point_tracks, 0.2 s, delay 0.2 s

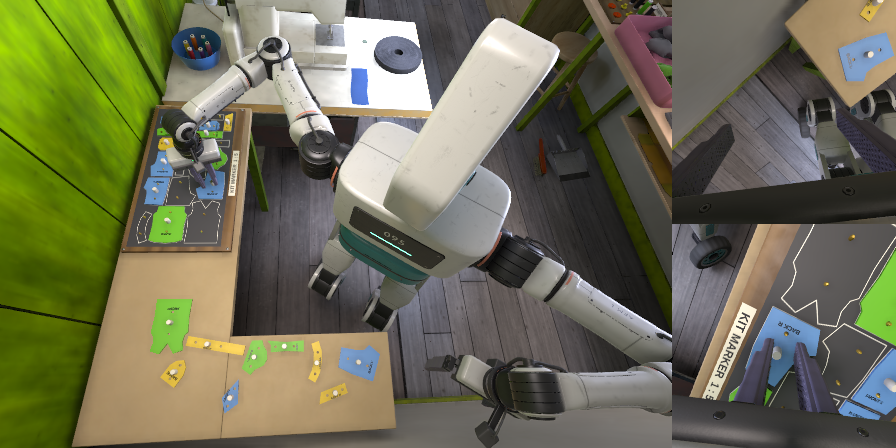R -400 -132 1006, -9 41 91, -93 28 -22, 26. L 269 348 704, -9 40 91, -86 -49 14, 128. Base. Camera 958, 9 -40 -91
0: (196.0, 158.5, 0.897)
1: (215.1, 179.2, 1.011)
2: (200.2, 182.9, 1.001)
10: (485.5, 384.6, 0.594)
11: (427.2, 362.7, 0.714)
12: (488.5, 400.6, 0.694)
base: (0.000, 0.000, 0.000)

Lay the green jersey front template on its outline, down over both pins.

0: (183.4, 186.1, 0.845)
1: (205.1, 204.5, 0.960)
2: (189.2, 208.7, 0.950)
10: (485.4, 384.8, 0.594)
11: (427.1, 362.8, 0.714)
12: (488.5, 400.7, 0.693)
